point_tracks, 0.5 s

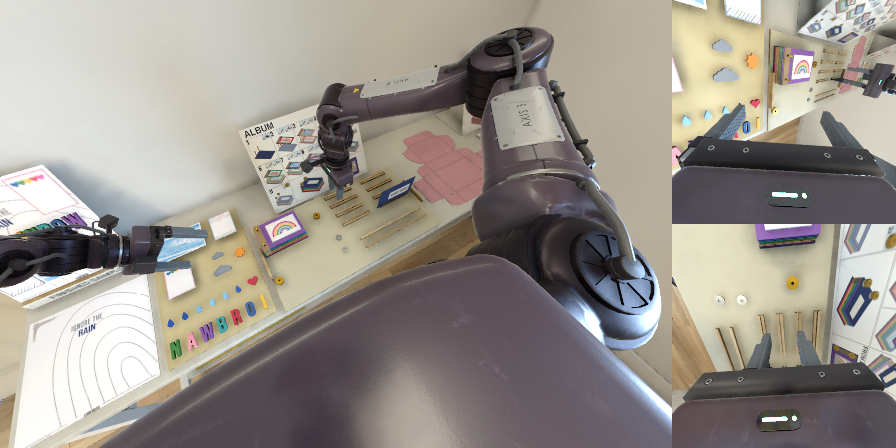R 0 -106 721, -1 51 86, -51 -74 44, 36. L -353 64 551, 61 7 79, 61 -68 -41, 110. Base. Head -31 58. Camera 700, 0 -53 -85
0: (335.3, 162.2, 0.618)
1: (339.4, 196.0, 0.708)
2: (330.5, 184.2, 0.733)
10: (126.1, 250.1, 0.457)
11: (201.4, 231.7, 0.525)
12: (183.0, 264.9, 0.578)
base: (0.000, 0.000, 0.000)
head: (-0.537, 1.012)

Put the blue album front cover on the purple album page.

0: (388.7, 153.5, 0.639)
1: (385.2, 186.8, 0.733)
2: (375.2, 175.3, 0.756)
10: (126.4, 250.0, 0.457)
11: (201.7, 231.5, 0.525)
12: (183.2, 264.8, 0.578)
